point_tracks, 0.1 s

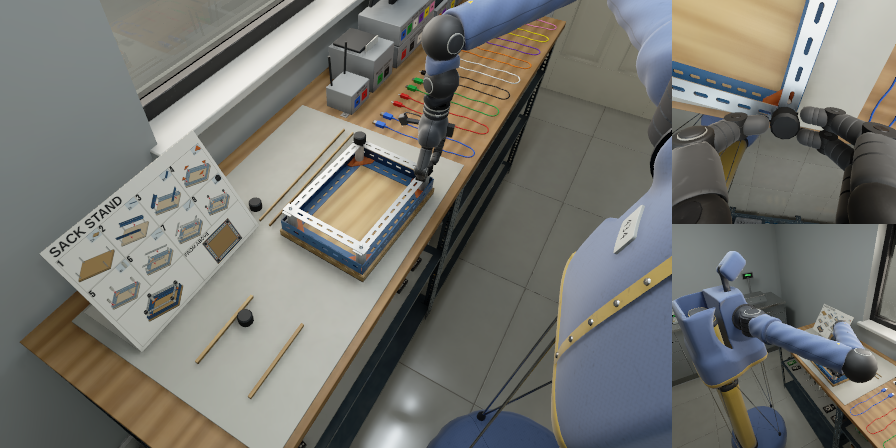R 237 -148 1252, 2 63 77, 38 -72 58, 34, tips 0 -29 159, 15 28 160, -15 27 161. Base. Camera 987, -2 -64 -77
0: (431.4, 130.9, 1.159)
1: (422.3, 173.5, 1.236)
2: (427.9, 160.0, 1.268)
3: (0.000, -0.029, 0.159)
4: (0.015, 0.028, 0.160)
5: (-0.015, 0.027, 0.161)
base: (0.000, 0.000, 0.000)

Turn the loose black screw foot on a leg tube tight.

0: (431.3, 130.9, 1.158)
1: (426.0, 172.7, 1.237)
2: (424.0, 160.8, 1.265)
3: (0.000, -0.024, 0.159)
4: (0.015, 0.023, 0.160)
5: (-0.015, 0.022, 0.161)
